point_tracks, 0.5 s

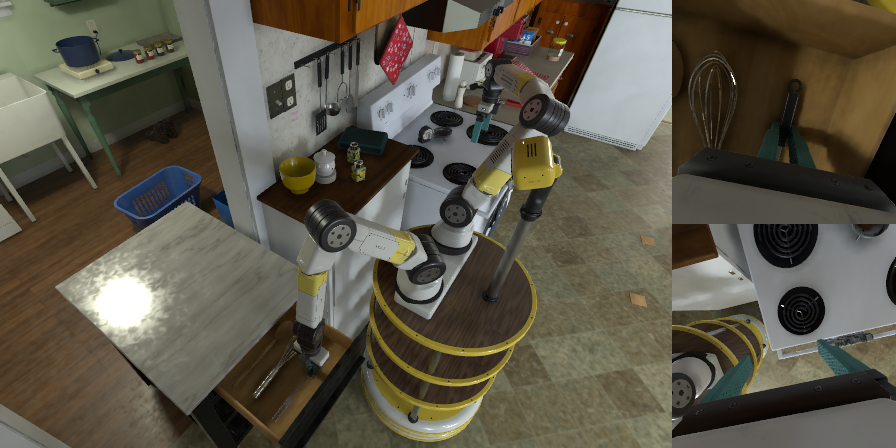R 593 -374 1542, 1 72 69, 58 -57 58, 110. L -77 492 1273, 1 72 69, 81 40 -43, 17. Camera 1992, -1 -72 -69
0: (486.8, 104.8, 1.459)
1: (473.0, 139.1, 1.504)
2: (484.4, 125.7, 1.580)
10: (310.4, 350.4, 1.190)
11: (316.6, 370.7, 1.265)
12: (308.1, 364.6, 1.281)

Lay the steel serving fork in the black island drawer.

0: (486.8, 104.8, 1.459)
1: (473.0, 139.0, 1.504)
2: (484.4, 125.7, 1.580)
10: (310.4, 350.4, 1.191)
11: (320.9, 373.7, 1.258)
12: (304.1, 361.7, 1.289)
